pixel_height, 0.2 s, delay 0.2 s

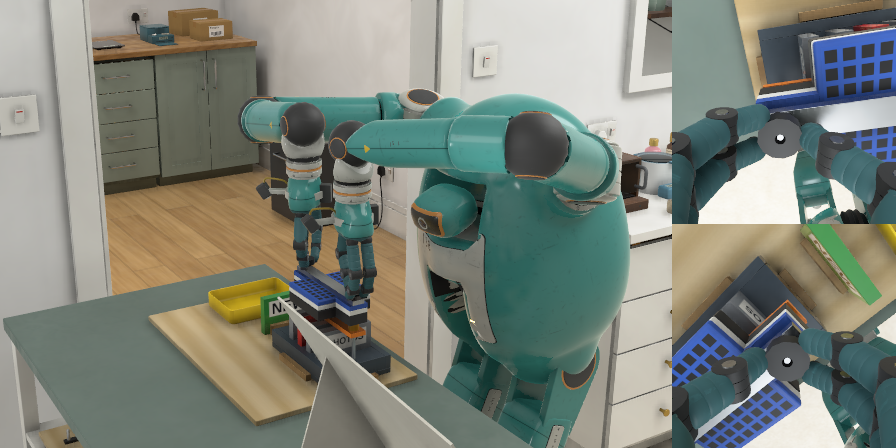R -54 622 1646, 1 100 0, 16 0 99, 19, tips 0 -18 145, 12 17 146, -12 18 146. L 24 623 1515, 1 100 1, -33 0 95, 18, tips 0 17 145, 12 -17 146, -12 -18 146. Base. Camera 797, 0 32 95, 100 0 0

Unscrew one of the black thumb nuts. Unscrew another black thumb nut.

R305256175500475500507t500496500i500504500m500504500 L352285175500475499507t500504501i500496500m500496501
